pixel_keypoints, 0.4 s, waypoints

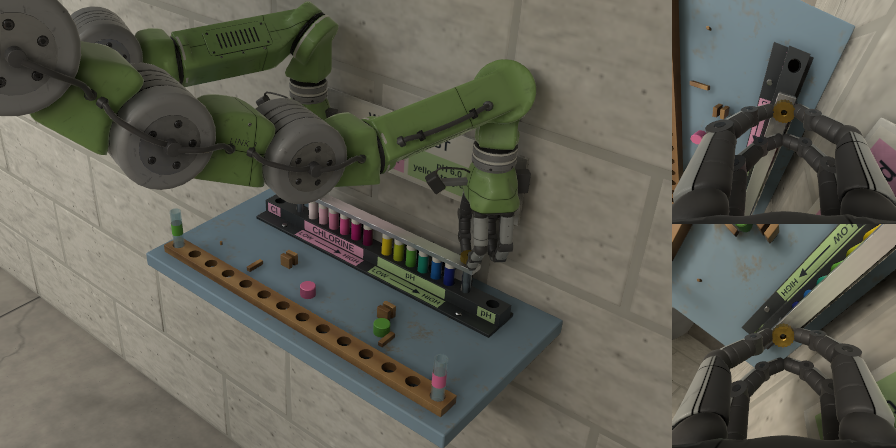R 212 43 1189, -1 84 54, -10 -54 83, 18, tips 19 -18 146, 18 17 146, -18 5 142, -18 -5 142. L -44 -75 1370, -1 84 54, 41 -49 77, 17, tips 19 16 146, 18 -17 146, -18 -6 142, -18 4 142. Base. Camera 770, 1 -84 -54

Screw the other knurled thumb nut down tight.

R650445489636557497646547481t500519491i500472486m500484491r500515491 L464337493471434485459436503t500479490i500529486m500517491r500483491 B500500500
